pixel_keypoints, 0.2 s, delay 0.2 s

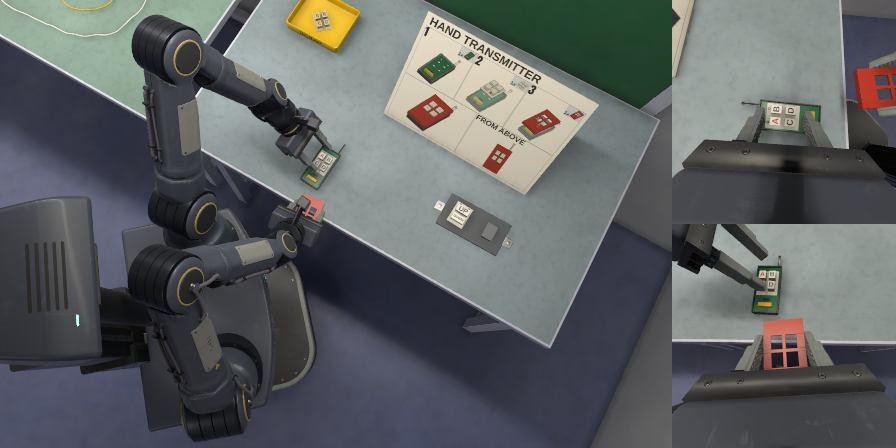R -67 -33 1315, 26 -39 88, 91 41 -8, 56. L -41 -169 1359, 50 48 73, -53 83 -18, 55. Base. Camera 1348, 0 -21 -98

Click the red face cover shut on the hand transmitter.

R458486509463450507488467508 L416331477443390480455349481 B500500500
